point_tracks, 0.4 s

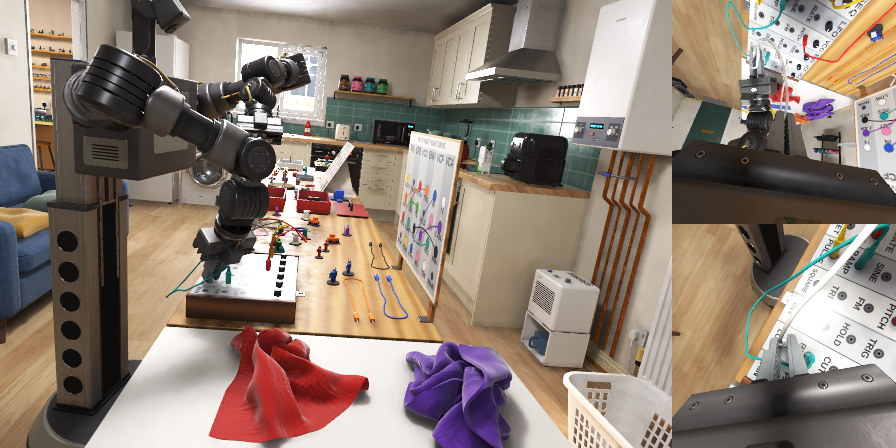R -262 105 961, -44 72 54, 71 -9 70, 11. L -177 -146 1066, 11 86 -50, 97 3 26, 3. Base. Camera 1215, 10 -97 -23
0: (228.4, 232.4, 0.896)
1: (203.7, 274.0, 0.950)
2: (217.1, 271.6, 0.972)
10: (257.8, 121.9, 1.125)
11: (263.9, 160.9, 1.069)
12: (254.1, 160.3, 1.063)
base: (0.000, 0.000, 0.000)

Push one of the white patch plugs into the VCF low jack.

0: (228.4, 231.8, 0.896)
1: (206.2, 273.2, 0.954)
2: (214.8, 271.7, 0.967)
10: (258.3, 121.9, 1.124)
11: (263.8, 161.0, 1.067)
12: (255.1, 160.4, 1.062)
